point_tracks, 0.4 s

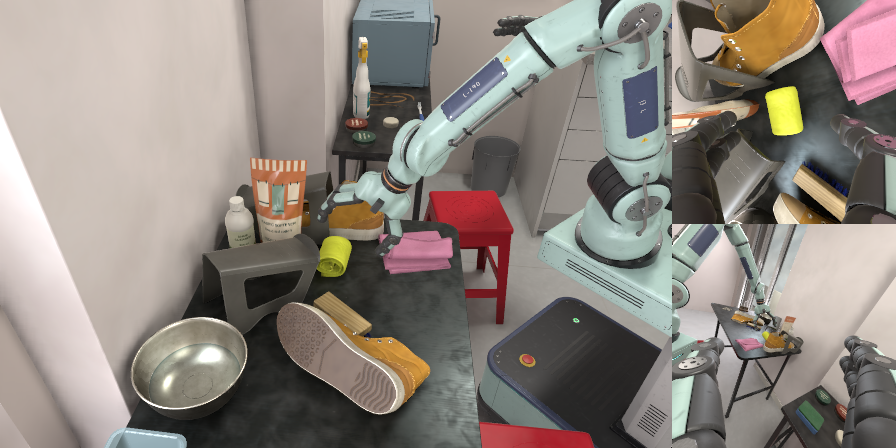R 529 -499 1383, -75 45 -49, -65 -67 36, 152, tips 0 -92 177, 15 90 178, -15 90 178. L 40 14 1089, -40 53 74, 82 56 4, 124, tips 0 74 177, 15 -72 178, -15 -72 178. Camera 771, 0 -81 -59
0: (548.9, 31.7, 1.442)
1: (550.7, 60.3, 1.351)
2: (501.9, 26.6, 1.414)
3: (0.000, -0.092, 0.177)
4: (0.015, 0.090, 0.178)
5: (-0.015, 0.090, 0.178)
10: (379.0, 198.0, 1.000)
11: (380.2, 247.8, 1.092)
12: (326.1, 210.7, 1.086)
13: (0.000, 0.074, 0.177)
14: (0.015, -0.072, 0.178)
15: (-0.015, -0.072, 0.178)

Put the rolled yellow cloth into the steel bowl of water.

0: (549.0, 31.7, 1.441)
1: (550.8, 60.2, 1.351)
2: (502.0, 26.6, 1.414)
10: (377.6, 200.2, 1.005)
11: (377.5, 248.7, 1.097)
12: (326.4, 213.6, 1.091)
13: (0.000, 0.068, 0.176)
14: (0.015, -0.068, 0.178)
15: (-0.015, -0.068, 0.178)
